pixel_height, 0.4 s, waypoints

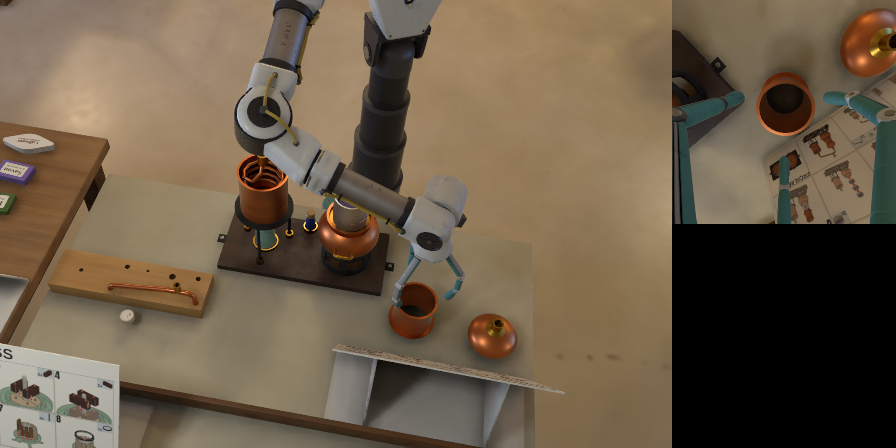R 251 1223 788, 0 100 0, 21 0 -98, 112, tips 0 -63 200, 54 31 199, -54 32 199. Base. Camera 1365, 4 79 61, 100 -6 0

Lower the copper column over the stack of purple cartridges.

R414302076500500500501i500500500m500500500
